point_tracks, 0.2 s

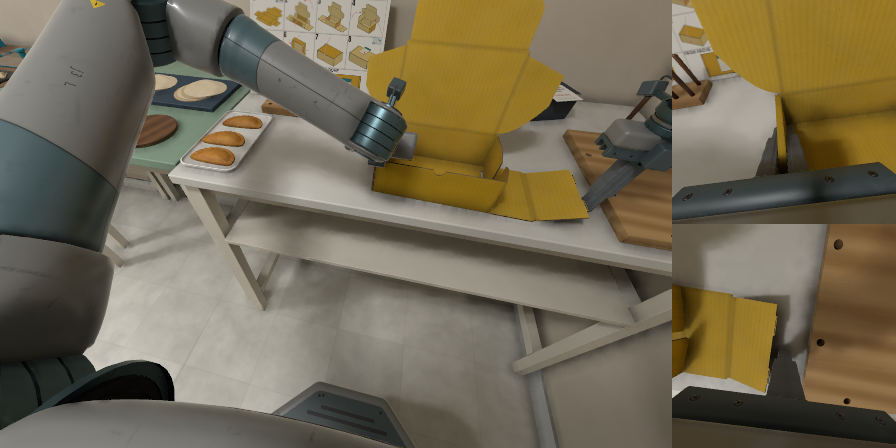R 515 -41 544, -3 63 78, 96 23 -15, 0. L 116 -180 646, 21 -17 96, 96 21 -18, 9. Base. Camera 409, 0 -64 -77
0: (640.2, 154.2, 0.451)
1: (580.9, 201.8, 0.546)
2: (591.7, 203.9, 0.543)
10: (380.2, 143.1, 0.530)
11: (388.7, 150.0, 0.643)
12: (376.6, 148.1, 0.648)
base: (0.000, 0.000, 0.000)

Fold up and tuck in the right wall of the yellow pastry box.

0: (636.7, 154.2, 0.454)
1: (575.2, 200.8, 0.549)
2: (585.5, 203.3, 0.547)
10: (378.6, 150.2, 0.543)
11: (387.5, 152.9, 0.655)
12: (375.9, 151.0, 0.660)
